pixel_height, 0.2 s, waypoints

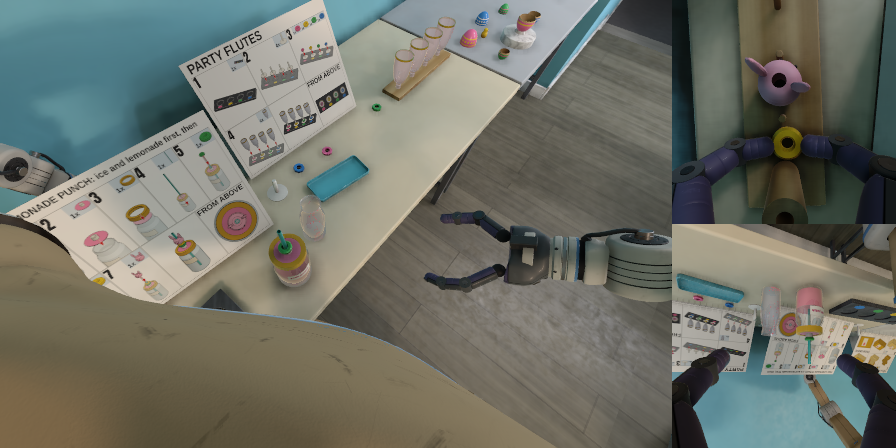R 177 452 197, -81 50 32, -37 0 -93, 99, tips 0 -58 146, 0 57 146. L -523 655 389, 21 95 23, 75 0 -67, 21, tips 0 22 129, 0 -16 130. Base. Camera 662, 0 88 47, 100 0 0

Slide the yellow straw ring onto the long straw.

R440246210500500500501t500500500i500500500 L134209006500500500485t500496499i500505498 B500500500
